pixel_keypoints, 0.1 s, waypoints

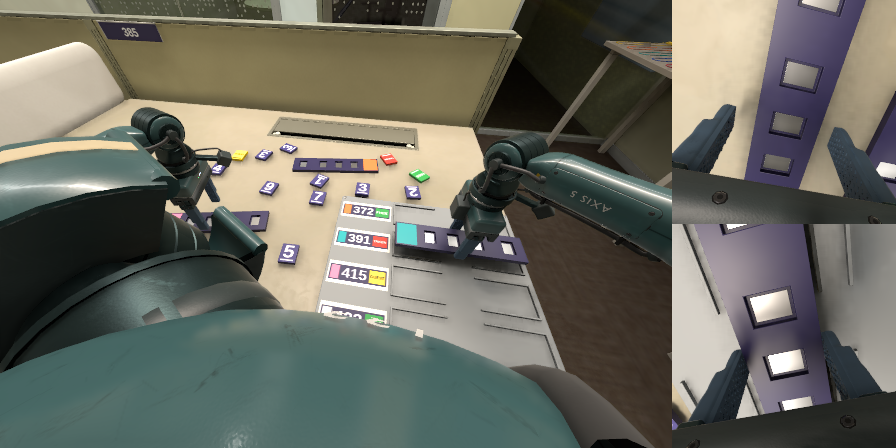R 263 34 515, 0 64 77, -17 76 -63, 63. L -308 -32 580, 2 65 76, 4 76 -65, 81. Base. Head 42 49. Camera 462, 0 -65 -76

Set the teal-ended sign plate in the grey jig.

R650479501618510501621552521 L348418499366502499379457499 B500500500 E499500
